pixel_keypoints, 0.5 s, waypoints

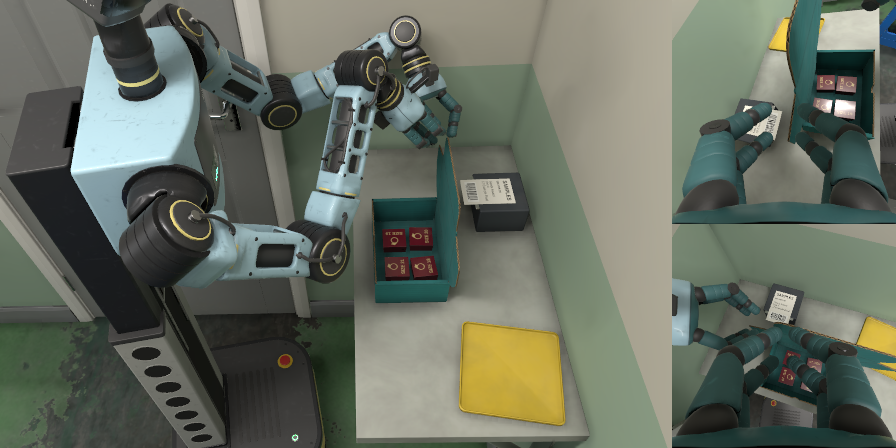R 179 -176 1090, 62 34 70, 30 73 -62, 6, tips 19 -9 131, 19 13 131, -19 11 132, -19 -14 132. L 223 -189 1209, 35 93 9, -93 35 8, 25, tips 19 21 131, 19 -21 131, -19 -21 131, -19 21 131. Base. Camera 1051, -5 -63 -77

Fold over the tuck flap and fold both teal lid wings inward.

R566312499597353498602363501t500509498i500489497m500488497r500513497 L584299512594383511611374512t500500500i500500500m500500500r500500500 B500500500
